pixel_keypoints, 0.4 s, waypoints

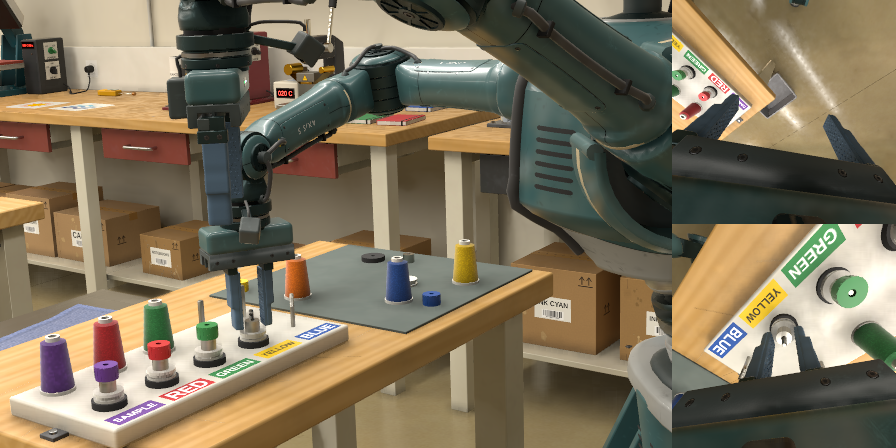R -108 119 1420, 5 97 22, -92 13 -36, 27. L -102 -24 1033, 5 97 22, 0 22 -98, 110. Base. Camera 479, -5 -97 -22

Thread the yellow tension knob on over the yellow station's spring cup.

R405445521430575522394584518 L381266500 B500500500
